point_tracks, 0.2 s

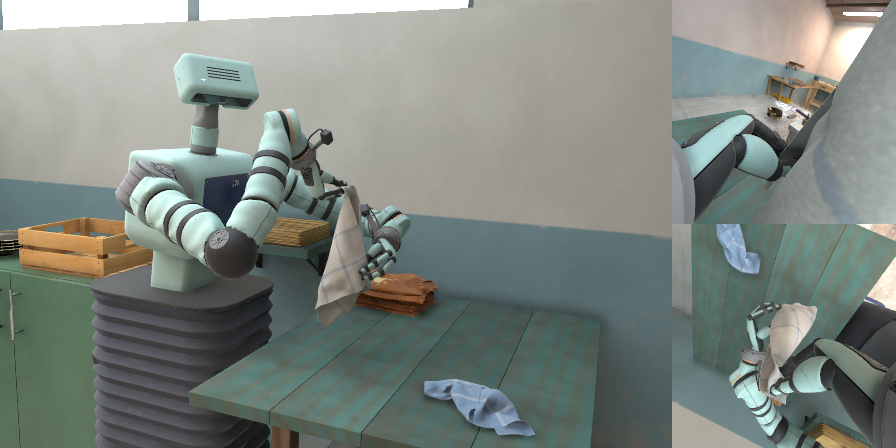R 14 -77 1354, 73 6 68, -16 98 8, 0, tips 11 33 106, 18 41 105, 3 43 107. L 56 101 1328, -73 54 -43, -58 -15 80, 2, tips 13 -31 105, 18 -44 106, 4 -47 105. Base. Camera 1324, 3 -99 -16
0: (299.3, 181.2, 1.272)
1: (342.4, 182.7, 1.354)
2: (340.9, 191.8, 1.355)
3: (0.011, 0.033, 0.106)
4: (0.018, 0.041, 0.105)
5: (0.003, 0.043, 0.107)
10: (400.0, 239.6, 1.380)
11: (358.3, 269.6, 1.337)
12: (364.7, 271.8, 1.319)
13: (0.013, -0.031, 0.105)
14: (0.018, -0.044, 0.106)
15: (0.004, -0.047, 0.105)
base: (0.000, 0.000, 0.000)

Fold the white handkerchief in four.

3: (0.013, 0.048, 0.102)
4: (0.017, 0.033, 0.101)
5: (0.004, 0.037, 0.104)
10: (399.6, 239.5, 1.381)
11: (358.2, 269.5, 1.338)
12: (364.0, 271.5, 1.322)
13: (0.013, -0.036, 0.105)
14: (0.018, -0.038, 0.104)
15: (0.004, -0.042, 0.105)
